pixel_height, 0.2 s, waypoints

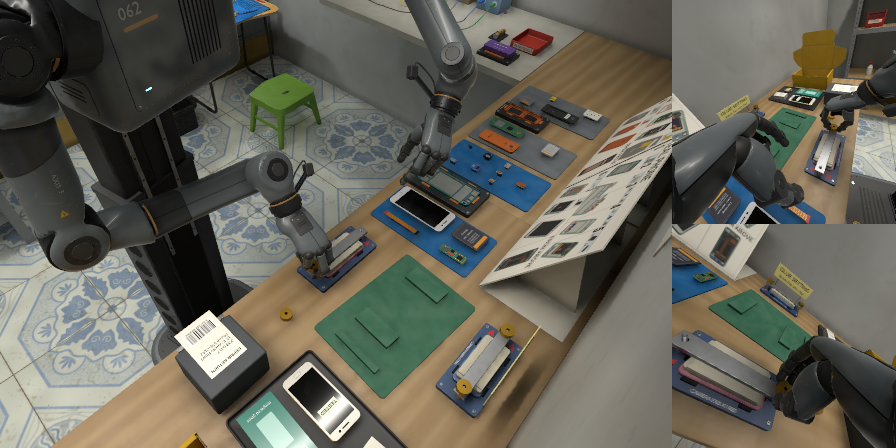R -30 764 570, 3 100 -1, 65 -3 -76, 16, tips 15 31 122, 25 61 123, 6 66 124, -14 43 56. L 161 632 722, -47 88 -4, -9 0 100, 38, tips 17 -9 124, 27 -83 125, 6 -44 75, -13 -40 67. Base. Camera 819, 1 75 66, 100 -2 0

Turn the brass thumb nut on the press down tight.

R314263054499544501485t503527489i499491497m500485494r500500500 L405168187500500500500t500500500i500500500m500500500r500500500 B500500500
